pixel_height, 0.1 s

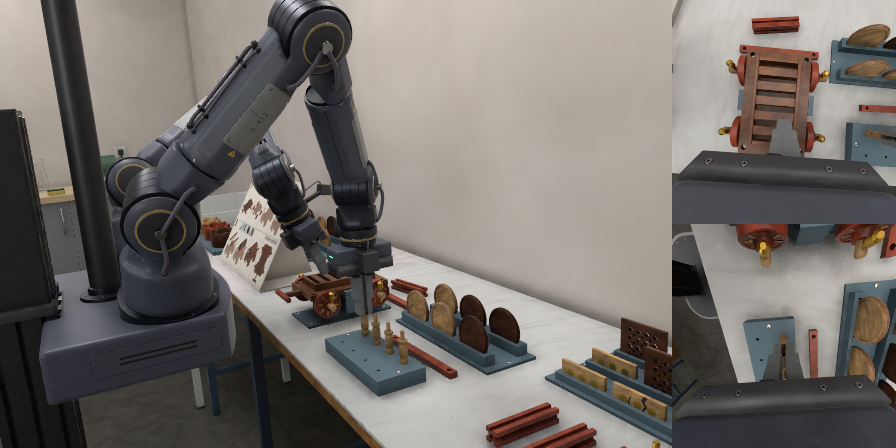R 23 358 968, 0 100 0, 90 0 43, 5. L -52 326 1140, 37 91 17, 42 0 -91, 0. Base. Camera 440, -2 20 98, 100 8 0

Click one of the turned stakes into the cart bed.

R362288115500500500495 L322267115500500500501 B500500500
